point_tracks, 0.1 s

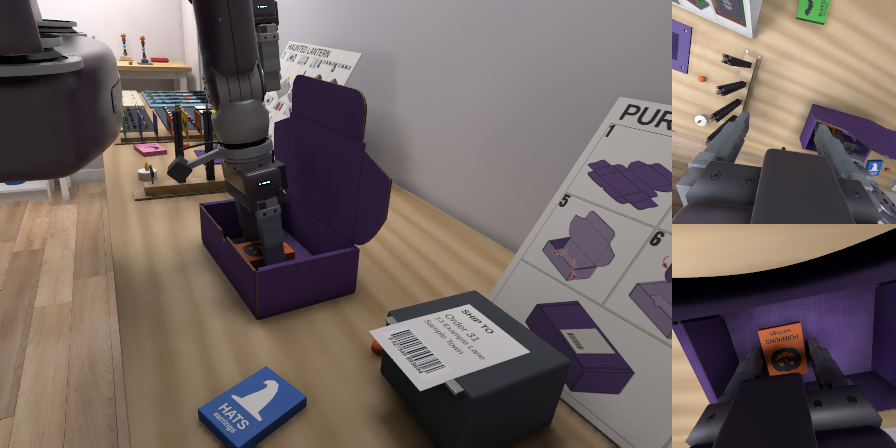R -105 29 653, 9 90 43, 52 33 -79, 67. L -132 -237 742, 4 89 45, 60 34 -72, 94. Base. Camera 318, 6 -91 -40
0: (247.9, 163.8, 0.601)
1: (250.8, 232.9, 0.687)
2: (274.5, 254.8, 0.618)
10: (244.8, -3.3, 0.687)
11: (271.5, 82.7, 0.700)
12: (238.7, 74.8, 0.783)
base: (0.000, 0.000, 0.000)

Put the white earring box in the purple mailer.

0: (247.7, 130.7, 0.583)
1: (247.7, 204.0, 0.677)
2: (278.7, 228.0, 0.592)
10: (244.9, -3.3, 0.687)
11: (271.6, 82.7, 0.700)
12: (238.8, 74.8, 0.783)
